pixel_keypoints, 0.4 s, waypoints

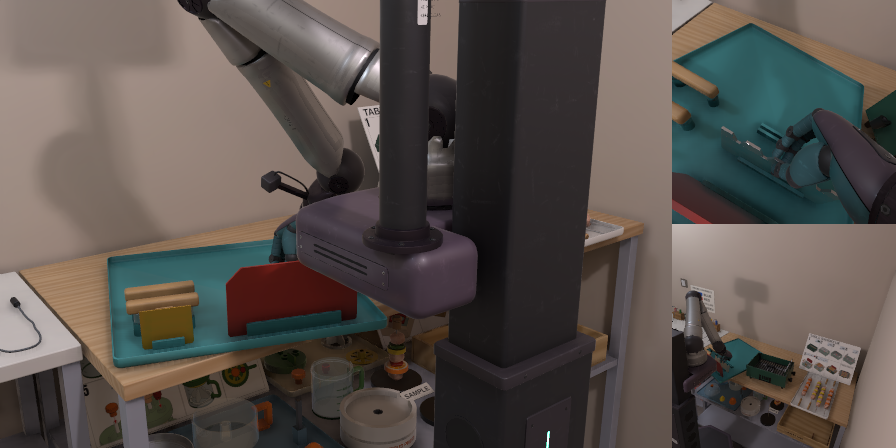R -96 98 1274, -22 97 8, -40 -16 90, 1, tips 14 31 126, 22 48 123, 5 47 122, -10 43 56, -22 42 51. Base. Camera 520, -1 -96 -29

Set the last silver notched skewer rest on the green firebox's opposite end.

R453478516440578517436575513t502524492i500500500m500499500r500500500l500500500 B501500500
